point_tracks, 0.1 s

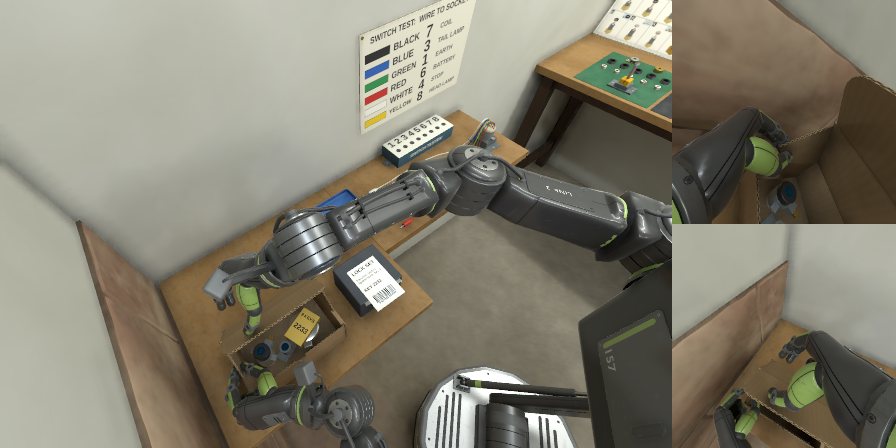R -155 143 526, -20 84 50, -70 -48 53, 50, tips 16 15 124, 24 80 125, 6 80 125, -10 40 66, -21 39 60. L -176 269 605, -58 -30 76, 75 -56 35, 0, tips 14 -37 123, 20 -49 123, 5 -50 124, -10 -42 56, -22 -42 51. Base. Camera 758, -7 -59 -81
0: (241.7, 252.6, 0.467)
1: (249.2, 327.5, 0.508)
2: (225.2, 299.8, 0.545)
3: (0.016, 0.015, 0.124)
4: (0.024, 0.080, 0.125)
5: (0.006, 0.080, 0.125)
6: (-0.010, 0.040, 0.066)
7: (-0.021, 0.039, 0.060)
10: (266.0, 420.4, 0.514)
11: (243.1, 366.8, 0.608)
12: (233.7, 374.7, 0.601)
13: (0.014, -0.037, 0.123)
14: (0.020, -0.049, 0.123)
15: (0.005, -0.050, 0.124)
16: (-0.010, -0.042, 0.056)
17: (-0.022, -0.042, 0.051)
base: (0.000, 0.000, 0.000)

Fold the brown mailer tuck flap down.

0: (243.0, 266.5, 0.467)
1: (254.8, 336.6, 0.516)
2: (228.7, 307.7, 0.551)
3: (0.015, 0.013, 0.125)
4: (0.023, 0.080, 0.125)
5: (0.007, 0.081, 0.125)
10: (265.3, 421.1, 0.513)
11: (242.3, 367.4, 0.607)
12: (232.9, 375.3, 0.600)
13: (0.020, -0.067, 0.108)
14: (0.020, -0.037, 0.117)
15: (0.005, -0.036, 0.116)
